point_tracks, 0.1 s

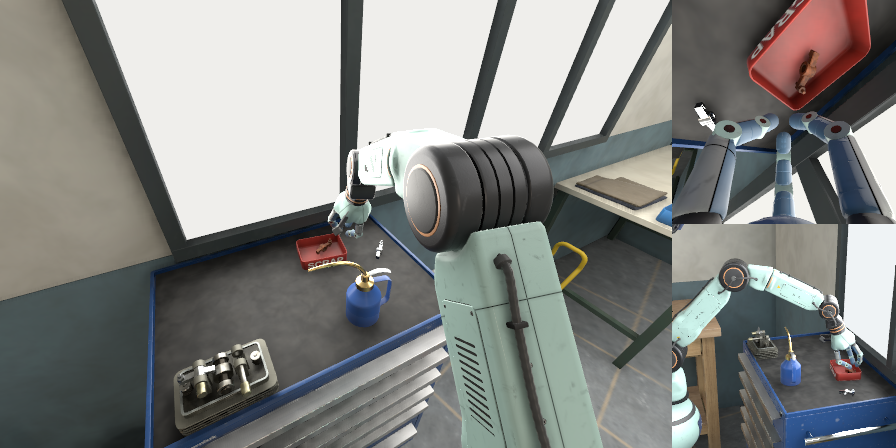R 27 11 821, -15 51 84, -53 -76 37, 16, tips 0 -16 147, 14 8 147, -14 8 146. Base. Camera 566, 0 -81 -58
0: (353.1, 202.6, 0.719)
1: (348.1, 231.8, 0.814)
2: (341.3, 222.1, 0.827)
3: (0.000, -0.016, 0.147)
4: (0.014, 0.008, 0.147)
5: (-0.014, 0.008, 0.146)
base: (0.000, 0.000, 0.000)

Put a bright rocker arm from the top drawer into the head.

0: (363.6, 198.2, 0.733)
1: (359.9, 231.5, 0.817)
2: (352.2, 223.0, 0.834)
